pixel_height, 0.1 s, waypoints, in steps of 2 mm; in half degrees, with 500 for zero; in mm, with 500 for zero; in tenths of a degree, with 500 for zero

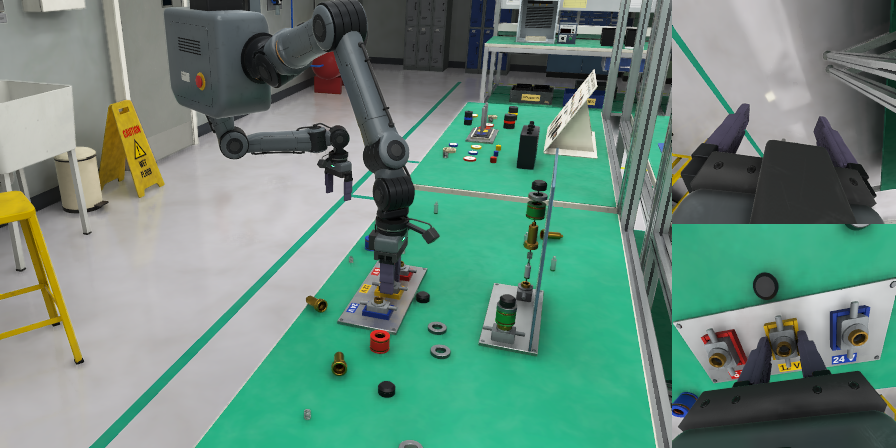R 119 636 1188, 0 100 0, -34 0 -94, 38. L 11 763 2108, 0 100 0, 62 0 -78, 94. Base. Camera 1468, 0 39 92, 100 0 0

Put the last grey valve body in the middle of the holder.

R389282416500501500507 B500500500
